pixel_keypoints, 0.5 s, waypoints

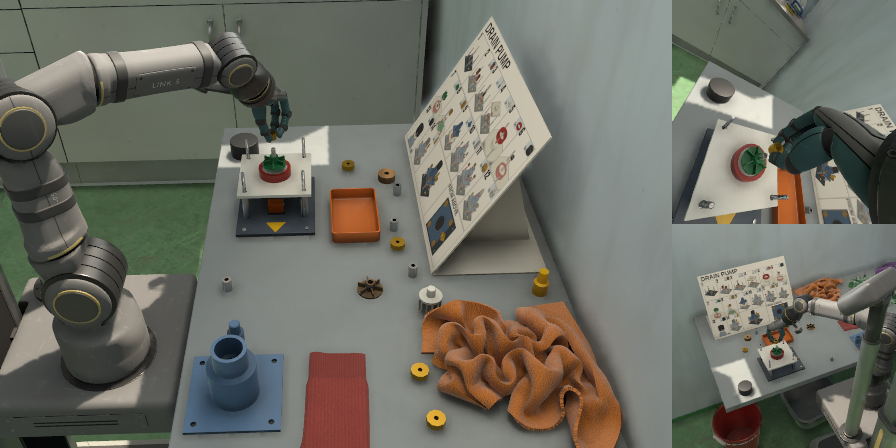R -110 -158 1232, 2 77 64, 49 -56 67, 8, tips 13 29 104, 19 51 105, 4 47 103. Base. Camera 809, -1 -77 -63

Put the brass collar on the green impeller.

R432278503434375505439367501t502509497i499493498m500500500 B500500500
